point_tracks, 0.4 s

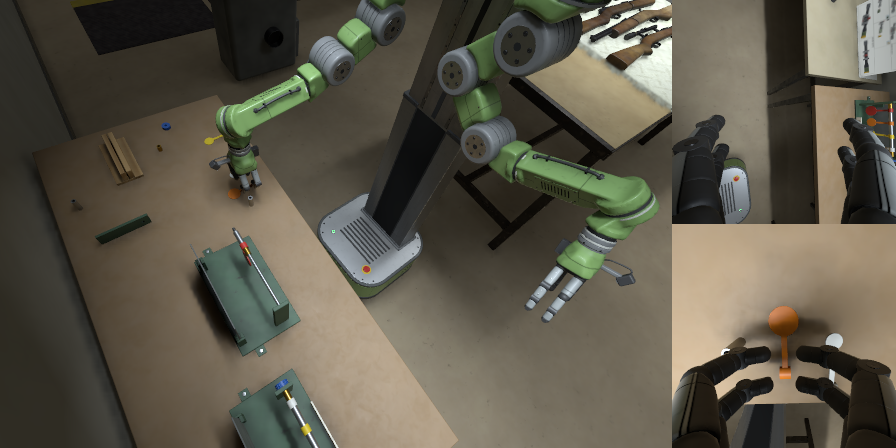R -286 -133 1095, -12 50 86, -55 -75 36, 24, tips 18 -20 131, 18 20 131, -18 20 131, -18 -19 131. L 474 169 769, -27 84 48, -73 15 -67, 126, tips 18 74 147, 18 -74 147, -18 -74 147, -18 74 147. Base. Camera 948, 12 -50 -86
0: (240.1, 155.3, 0.993)
1: (247.5, 185.8, 1.087)
2: (241.1, 175.9, 1.103)
3: (0.018, -0.020, 0.131)
4: (0.018, 0.020, 0.131)
5: (-0.018, 0.020, 0.131)
6: (-0.018, -0.019, 0.131)
10: (582.1, 256.3, 0.712)
11: (537.8, 309.5, 0.720)
12: (559.0, 290.2, 0.818)
13: (0.018, 0.074, 0.147)
14: (0.018, -0.074, 0.147)
15: (-0.018, -0.074, 0.147)
16: (-0.018, 0.074, 0.147)
base: (0.000, 0.000, 0.000)

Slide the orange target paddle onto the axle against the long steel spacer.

0: (240.7, 161.4, 1.016)
1: (248.0, 190.7, 1.111)
2: (241.6, 180.9, 1.127)
6: (-0.018, -0.020, 0.131)
10: (582.0, 256.4, 0.712)
11: (537.8, 309.6, 0.720)
12: (559.0, 290.2, 0.818)
